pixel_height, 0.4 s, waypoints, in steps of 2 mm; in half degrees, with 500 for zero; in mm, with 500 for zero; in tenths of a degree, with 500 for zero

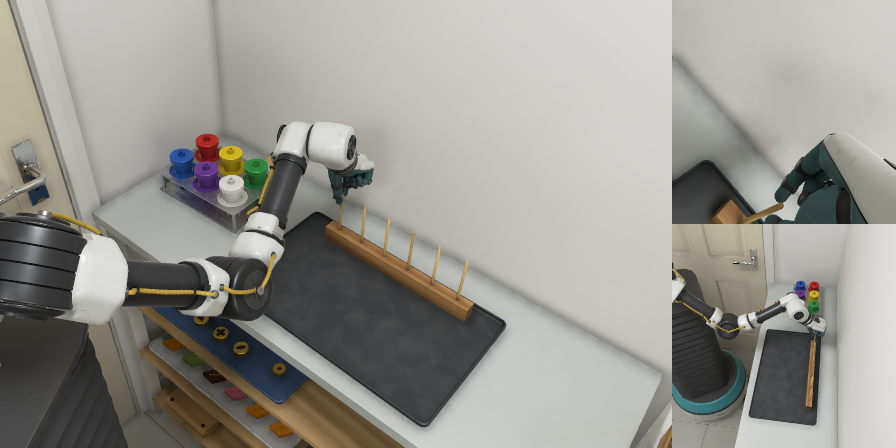R 55 827 998, 0 100 -1, 40 1 92, 4, tips 15 33 124, 16 60 126, 6 44 75, -10 40 66, -21 40 59. Base. Camera 1815, 3 67 74, 100 -5 0

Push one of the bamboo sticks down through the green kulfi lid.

R341195491500500500496t500508500i501492500m500501500r500500500l500500500 B500500500
